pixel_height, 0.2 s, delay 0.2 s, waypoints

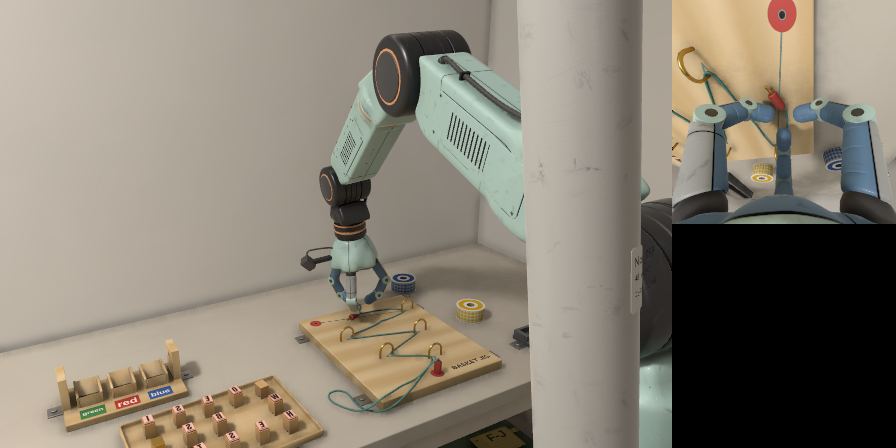R 35 508 1035, 10 99 4, 19 -6 98, 24, tips 0 -20 133, 18 10 132, -17 10 132. Base. Camera 548, -1 31 95, 100 2 0

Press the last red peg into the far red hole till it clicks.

R359305039500485500501t500500500i501500500m499500500 B500500500
